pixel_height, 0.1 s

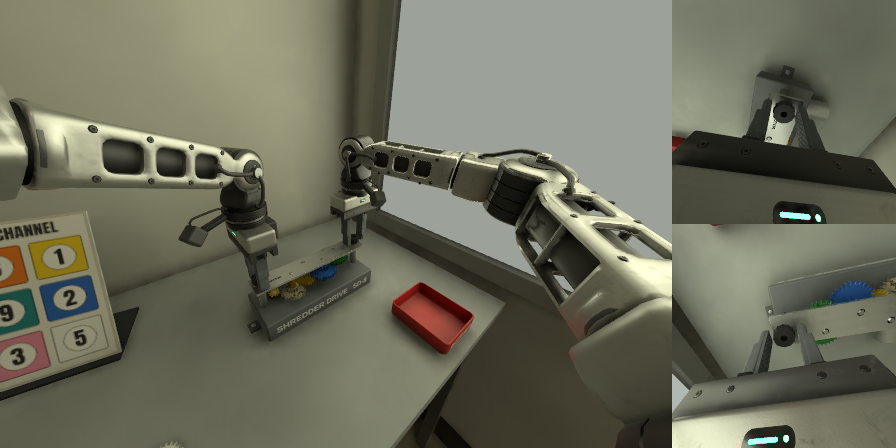R 44 293 484, 0 100 0, -76 0 -64, 36. L -149 293 334, 0 100 0, -65 0 76, 34. Base. Camera 413, 0 47 88, 100 0 0

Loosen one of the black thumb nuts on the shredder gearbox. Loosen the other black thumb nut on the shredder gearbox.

R353236121500527500505 L257277120500527500502
